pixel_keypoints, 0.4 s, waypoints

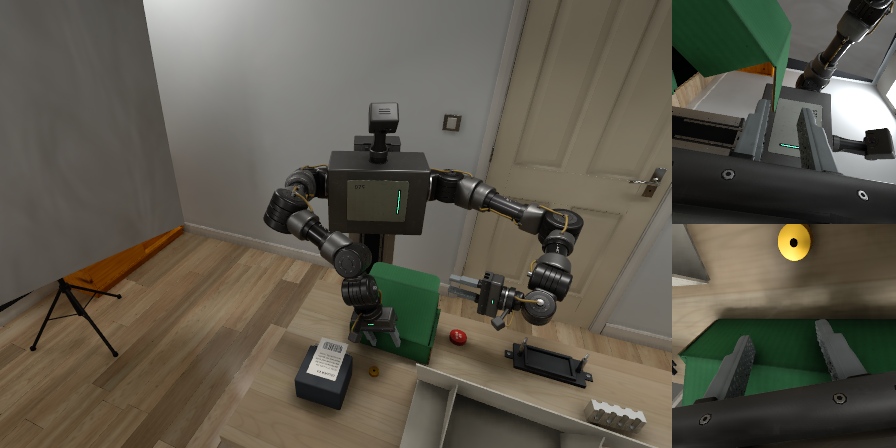R 136 325 980, 37 77 51, -88 11 47, 60. L 327 167 980, -85 -21 49, -4 -89 -45, 28. Base. Camera 871, -1 -84 -55

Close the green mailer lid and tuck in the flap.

R533631500560674500534672500 L665580449619564491619590466 B500500500
